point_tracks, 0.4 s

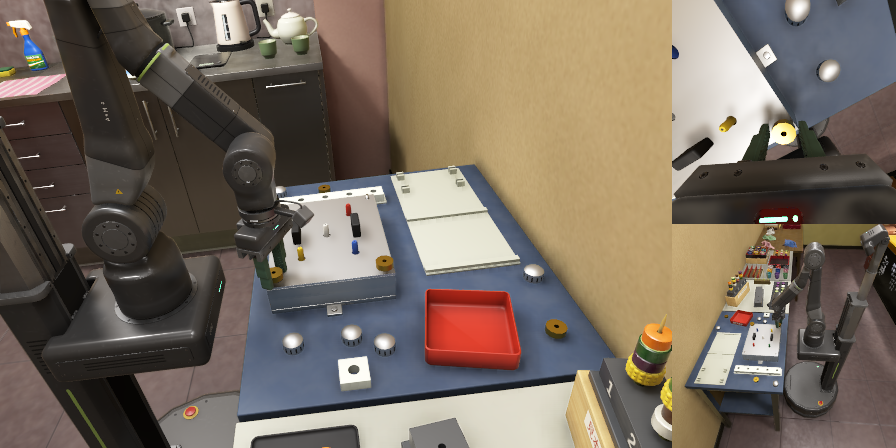R -113 91 856, 10 83 55, -39 54 -75, 41. Base. Camera 608, -10 -83 -54
0: (261.0, 217.9, 0.791)
1: (281.0, 263.1, 0.879)
2: (264.6, 283.6, 0.833)
base: (0.000, 0.000, 0.000)

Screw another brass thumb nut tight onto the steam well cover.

0: (261.3, 217.6, 0.791)
1: (274.8, 269.2, 0.865)
2: (271.5, 276.4, 0.848)
